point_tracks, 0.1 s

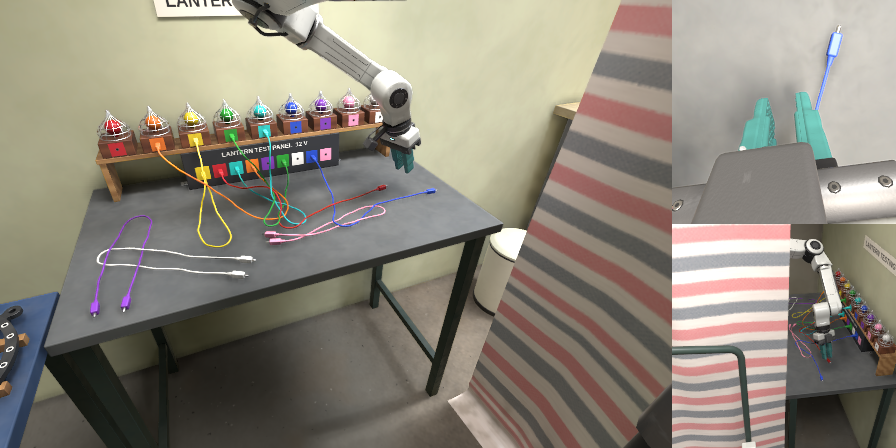R 188 -161 966, 27 63 73, 67 42 -61, 22. Base. Camera 1309, 1 -83 -56
0: (397.1, 128.4, 0.878)
1: (397.3, 161.9, 0.979)
2: (409.3, 166.8, 0.953)
base: (0.000, 0.000, 0.000)

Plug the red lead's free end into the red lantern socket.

0: (381.7, 131.6, 0.891)
1: (382.9, 164.2, 0.992)
2: (394.6, 169.0, 0.967)
